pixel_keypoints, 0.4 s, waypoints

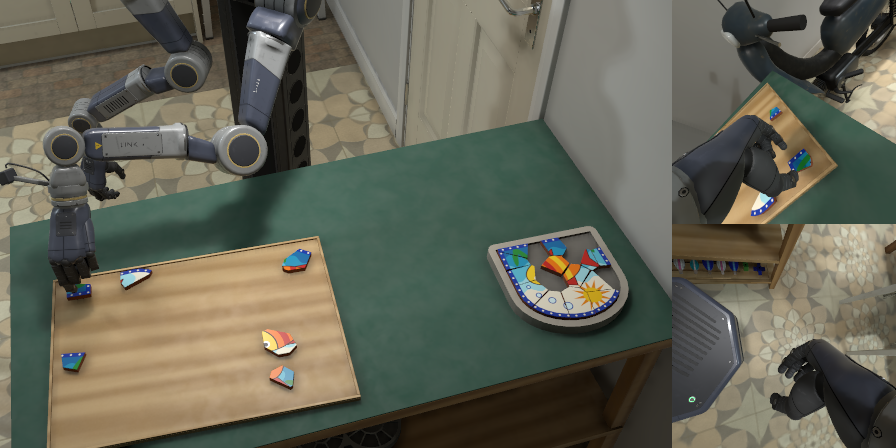R -561 -102 2062, 29 19 94, -40 92 -7, 32, tips 15 23 124, 21 70 125, 4 70 125, -12 70 122, -28 73 109. L -464 92 1427, 2 67 74, -6 -74 67, 22, tips 15 -21 124, 15 -72 125, 6 -44 74, -10 -40 66, -22 -39 60. Base. Camera 1984, -2 -68 -74

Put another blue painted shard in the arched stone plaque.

R256422500285428500279451500t500499500i500500500m500500500r500500500l500500500 L227527518246580517242606517t500498500i500502500m500500500r499500500l500500500 B500500500
